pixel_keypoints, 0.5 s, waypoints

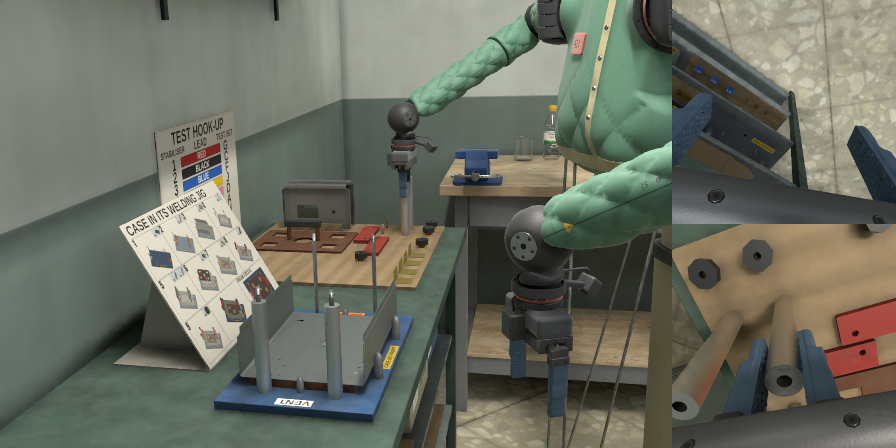R 194 -90 2170, 4 97 24, -32 24 -92, 24. L 272 222 1048, 4 97 24, 18 23 -96, 110. Base. Camera 583, -4 -97 -24

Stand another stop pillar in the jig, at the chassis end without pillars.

R566372496567435491566436501 L699617500 B500500500
